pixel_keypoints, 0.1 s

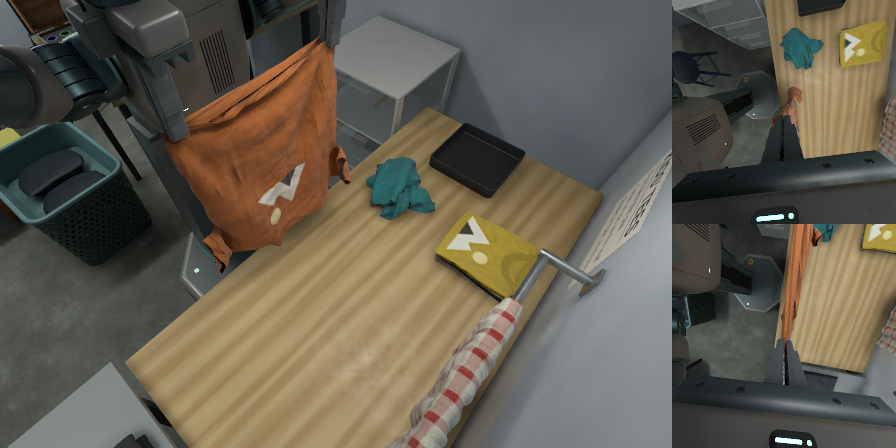R -207 -124 465, -7 51 85, 74 60 -30, 4. L -10 -304 590, -8 52 85, 75 59 -30, 2. Base. Camera 1608, 0 -57 -82

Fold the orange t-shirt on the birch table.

R296227520328350515337361519 L491118516492228512480217515 B500500500
